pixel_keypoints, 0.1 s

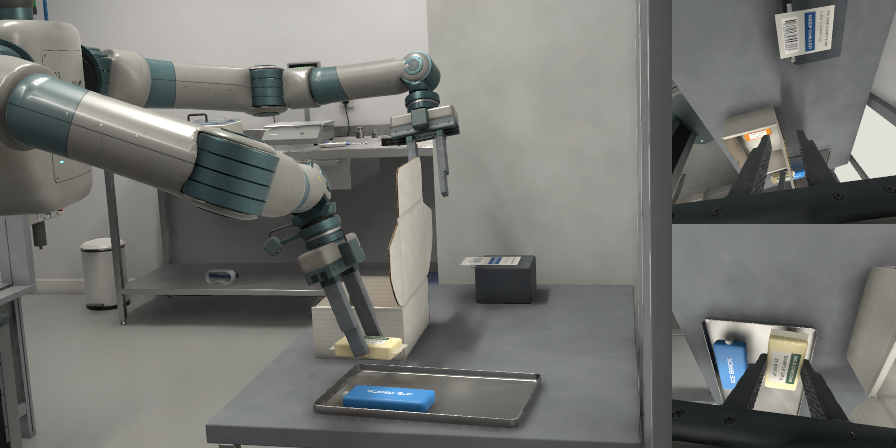R 49 184 1592, 38 92 1, 41 -18 89, 51. L 184 -63 1983, 6 94 -34, 94 -17 -30, 40. Base. Camera 1366, -6 -98 -17

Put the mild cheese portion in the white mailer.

R476519520497629523513614519 L588366500608446500579454500 B500500500
